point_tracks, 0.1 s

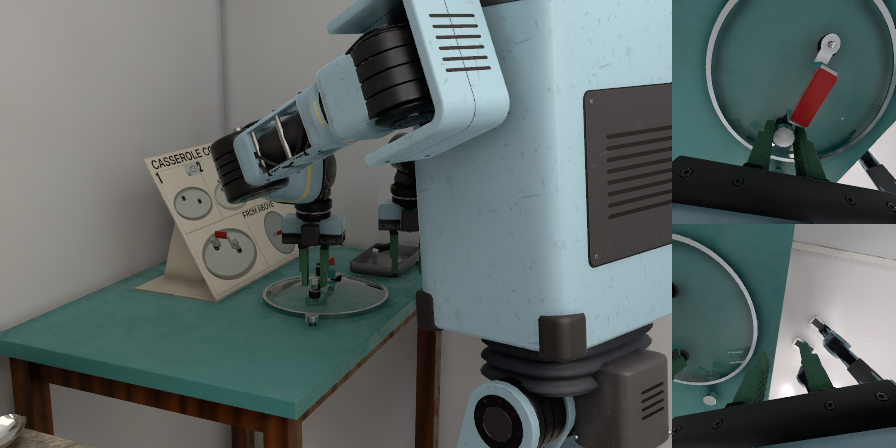R 132 77 1526, 0 97 26, 100 1 -5, 38. L -40 103 1551, 1 97 25, 99 3 -15, 23. Base. Camera 528, 0 -97 -24
0: (408.5, 201.3, 1.496)
1: (391.4, 264.9, 1.528)
2: (423.0, 265.3, 1.525)
10: (312.5, 215.8, 1.521)
11: (325.1, 278.8, 1.548)
12: (302.1, 277.9, 1.554)
base: (0.000, 0.000, 0.000)

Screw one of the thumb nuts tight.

10: (312.9, 215.7, 1.521)
11: (321.1, 280.0, 1.541)
12: (306.0, 276.5, 1.561)
